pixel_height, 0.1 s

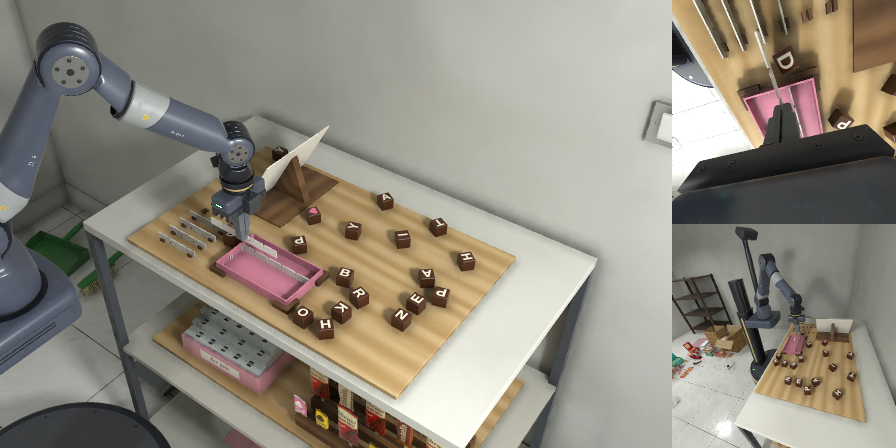R -195 1002 1196, 0 100 1, 61 0 80, 1. Base. Camera 1085, 0 63 77, 100 0 0

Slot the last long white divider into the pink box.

R251245081500500499499 B500500500
